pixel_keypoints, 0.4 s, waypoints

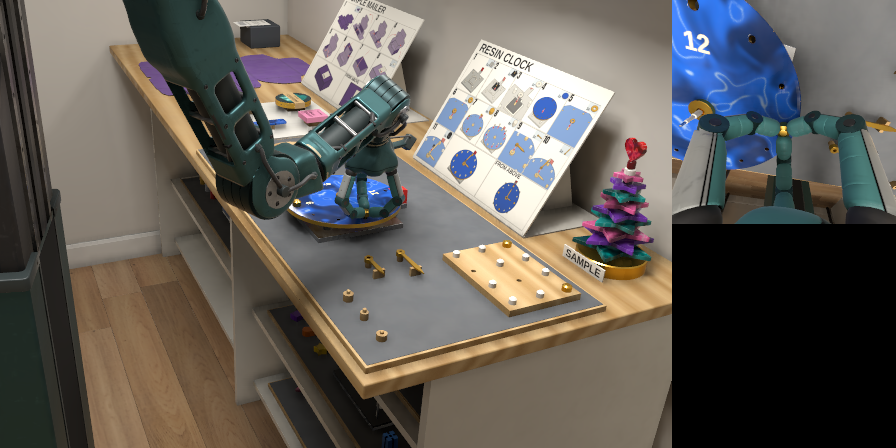R 52 -15 1313, -4 89 46, 16 46 -88, 11, tips 0 -14 136, 11 7 136, -12 7 136. Base. Camera 1467, 4 -89 -45

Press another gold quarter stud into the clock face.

R533394501528485498529493505t500510494i487491488m513491488 B500500500
